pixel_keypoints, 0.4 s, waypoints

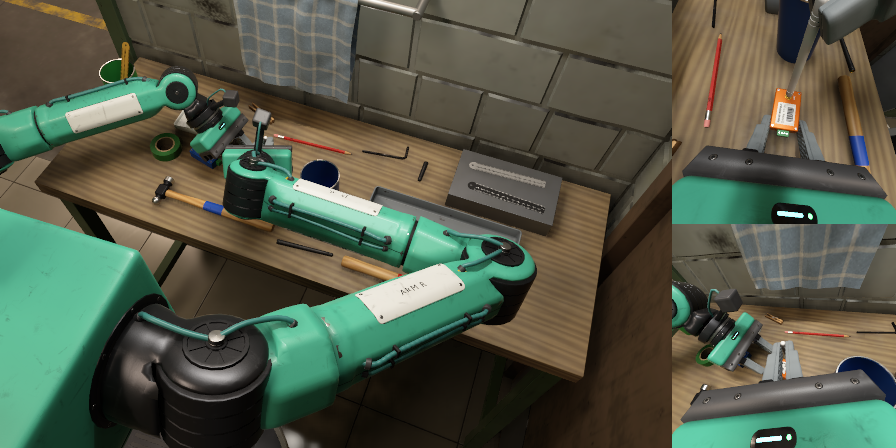R -129 -146 1014, 0 -45 89, 100 1 0, 6. L -171 -115 1127, 59 67 46, -47 74 -47, 39. Base. Camera 911, 1 -53 -85

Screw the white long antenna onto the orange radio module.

R418416501424380502434380501 L375349500409427502422402498 B500500500
